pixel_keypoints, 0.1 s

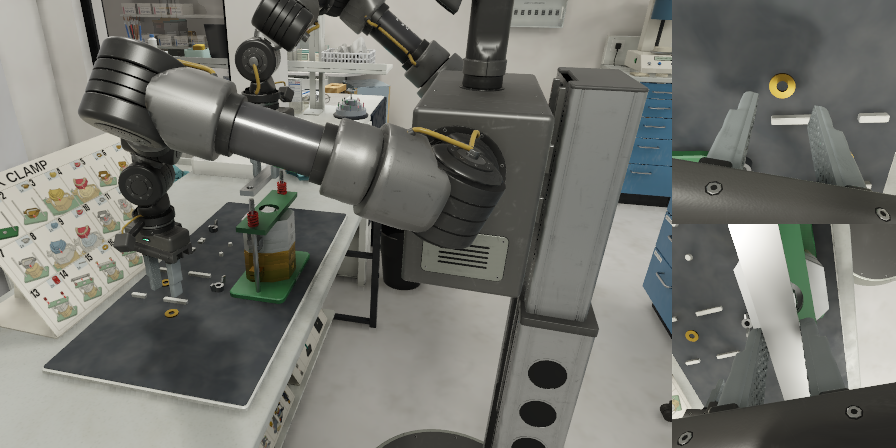R -136 -103 952, 0 90 43, 97 10 -21, 26. L -312 114 901, -1 90 43, -88 -21 42, 39. Base. Camera 1386, 0 -90 -43

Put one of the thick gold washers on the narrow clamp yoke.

R426328502425420499435421504 L321502501320583501343596501 B500500500
